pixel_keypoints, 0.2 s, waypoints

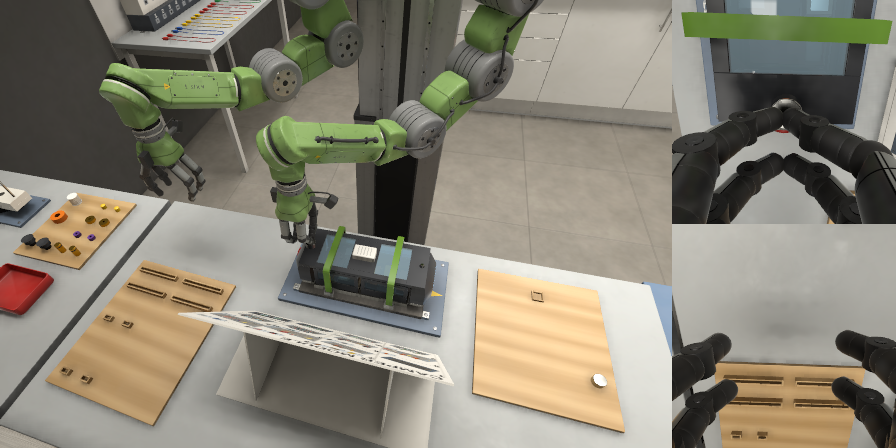R -374 -84 880, 6 67 74, 96 15 -22, 69, tips 19 -43 147, 18 43 146, -18 43 147, -18 -43 147. L -76 27 839, 7 67 74, -27 72 -63, 0, tips 18 5 147, 18 -8 147, -18 -7 148, -18 7 148. Base. Camera 776, -6 -67 -74

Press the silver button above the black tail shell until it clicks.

R322385500326442501361450499t500500500i500500500m500500500r500500500 L458461502464522502467512502t500485492i500522488m500525486r500475486 B500500500
